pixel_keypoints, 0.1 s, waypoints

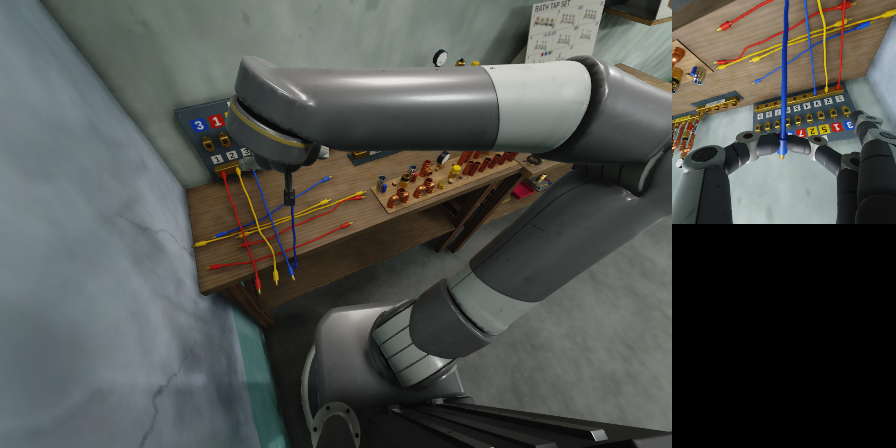R -100 -152 511, -15 -15 98, -99 0 -15, 6, tips 0 -17 157, 30 95 176, 0 12 160, -30 105 172. Base. Camera 691, 0 -56 -83

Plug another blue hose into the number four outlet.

R463457780464456720456456722t500510494i500500500m500481488r500504498
